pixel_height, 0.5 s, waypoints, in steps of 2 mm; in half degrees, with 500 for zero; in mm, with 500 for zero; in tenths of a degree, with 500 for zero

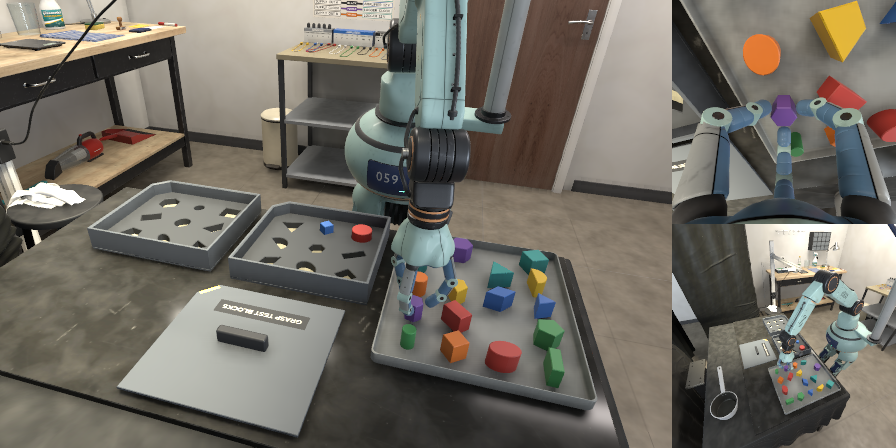R 144 478 572, 0 100 -1, 48 0 -88, 34, tips 0 -25 146, 21 13 146, -21 13 146. Base. Camera 1280, 1 51 86, 100 -3 0

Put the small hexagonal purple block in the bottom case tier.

R414300398500500500489t500509500i496498500m504498500
